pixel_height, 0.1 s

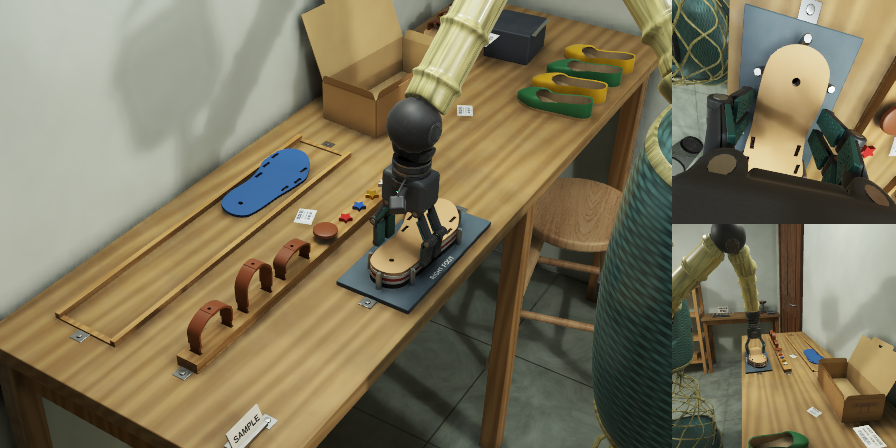R 123 1029 1393, -1 100 1, -80 -1 60, 81. Base. Camera 1080, 0 58 82, 100 0 0

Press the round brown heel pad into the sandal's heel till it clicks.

R406243050500500500500 B500500500
